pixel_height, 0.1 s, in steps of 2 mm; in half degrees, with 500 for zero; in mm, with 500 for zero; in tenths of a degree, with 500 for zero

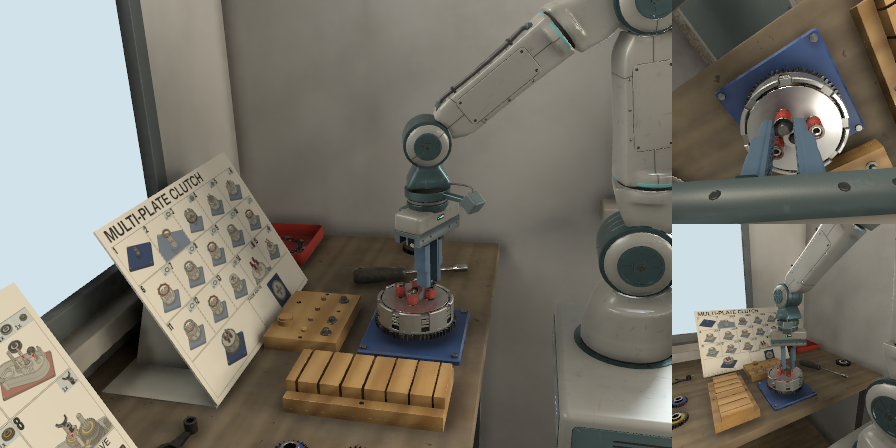R 123 472 992, 1 100 0, -67 1 -74, 18. Base. Camera 1402, -2 35 94, 100 6 0

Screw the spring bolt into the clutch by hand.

R428275465500499500482 B500500500
